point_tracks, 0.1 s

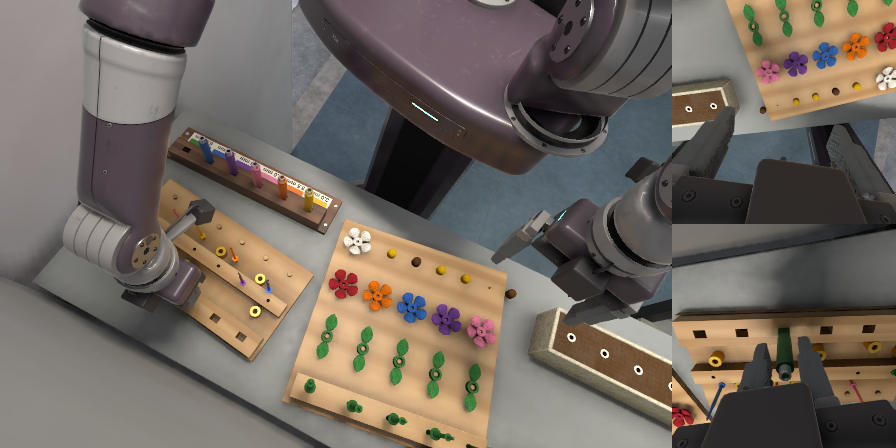R -231 100 568, -9 40 91, -91 -41 9, 28. L 243 69 456, -9 41 91, -71 -67 23, 94. Base. Camera 663, 10 -41 -91
0: (151.8, 266.2, 0.459)
1: (193.8, 297.3, 0.566)
2: (165.3, 283.4, 0.571)
10: (615.3, 243.9, 0.347)
11: (500.3, 247.9, 0.469)
12: (580.0, 315.3, 0.443)
base: (0.000, 0.000, 0.000)

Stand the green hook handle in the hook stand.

0: (151.8, 265.3, 0.459)
1: (185.1, 293.1, 0.567)
2: (173.1, 287.3, 0.569)
10: (615.0, 243.9, 0.347)
11: (500.0, 248.1, 0.469)
12: (579.8, 315.4, 0.443)
